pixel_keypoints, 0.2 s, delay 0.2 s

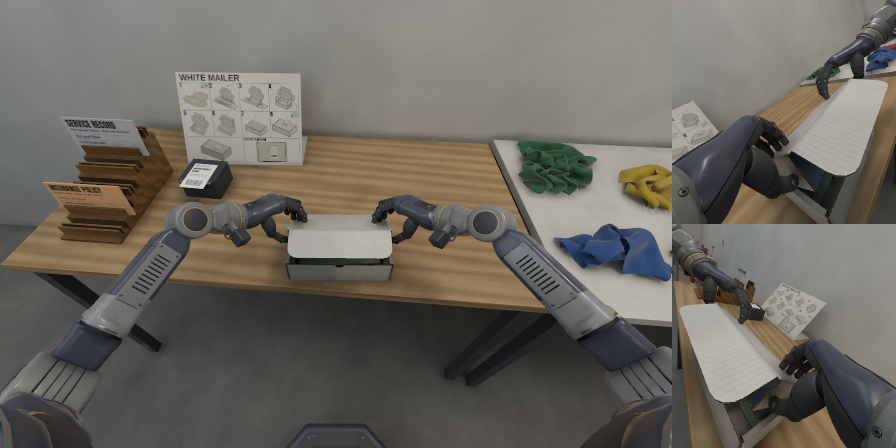R 116 12 688, -45 49 75, -52 -82 22, 43, tips 15 19 124, 21 77 126, 4 76 125, -12 76 122, -28 78 110. L -100 11 691, 46 50 74, -54 81 -21, 45, tips 13 -17 124, 21 -78 126, 4 -76 125, -12 -70 122, -28 -72 110. Base. Head 0 49. Camera 1439, 0 -66 -75

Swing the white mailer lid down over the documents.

R581465501553519503542494498t501503500i499495499m500500500r500500500l500500500 L419459487446516490459486488t502499500i500502500m500501500r500500500l500499500 B500500500
